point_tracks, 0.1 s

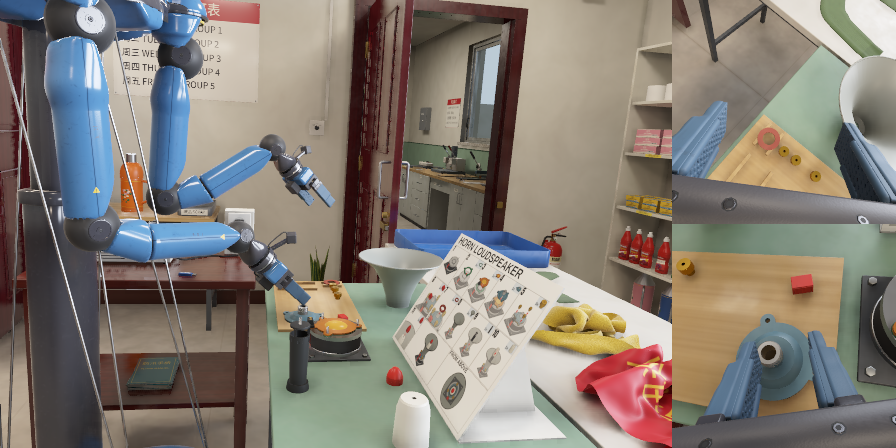R -90 178 1292, 61 66 44, 43 18 -88, 42. L -51 -70 1563, 57 65 51, 62 7 -78, 94. Base. Camera 493, 5 -98 -18
0: (266.9, 264.0, 1.240)
1: (294.4, 290.4, 1.319)
2: (303.6, 298.0, 1.265)
10: (294.0, 172.2, 1.503)
11: (329.7, 200.5, 1.519)
12: (307.4, 199.1, 1.608)
base: (0.000, 0.000, 0.000)

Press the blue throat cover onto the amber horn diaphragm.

0: (266.7, 264.0, 1.255)
1: (293.1, 289.4, 1.338)
2: (303.2, 296.7, 1.284)
10: (293.9, 172.2, 1.502)
11: (329.6, 200.4, 1.519)
12: (307.3, 199.1, 1.608)
